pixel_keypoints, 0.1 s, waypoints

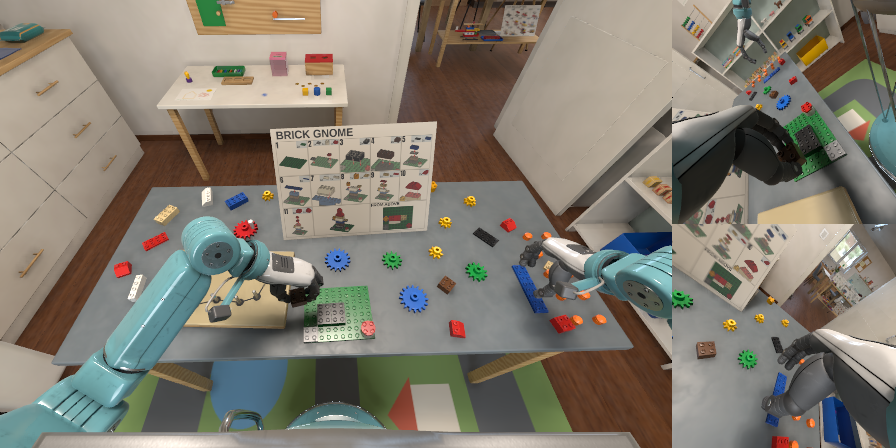R 401 107 540, 0 62 79, 15 -78 61, 54, tips 15 13 124, 24 81 126, 7 81 125. L -77 145 543, -1 62 78, -98 17 -14, 26, tips 16 -26 125, 24 -67 125, 7 -67 125. Base. Head 0 52. Camera 633, 0 -62 -78

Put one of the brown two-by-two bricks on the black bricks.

R737527500701604497689551504t500499500i500500500m500500500 L482575575478615566493612559t502480495i499510497m499510496 B500500500 E498501
